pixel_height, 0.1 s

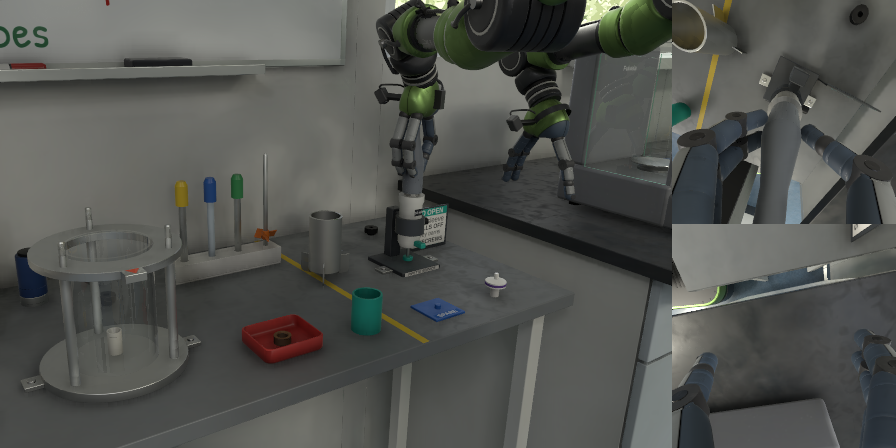R 389 291 1201, 0 100 0, -49 0 87, 126, tips 0 -75 146, 12 74 147, -12 74 147. L 144 250 1124, -4 100 -5, 58 6 81, 31, tips 0 25 145, 12 -24 147, -12 -23 147. Base. Camera 436, 1 31 95, 100 -3 0

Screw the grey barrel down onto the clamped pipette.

R538181145 L413165187500497500480t500483493i500514495m500514495 B500500500
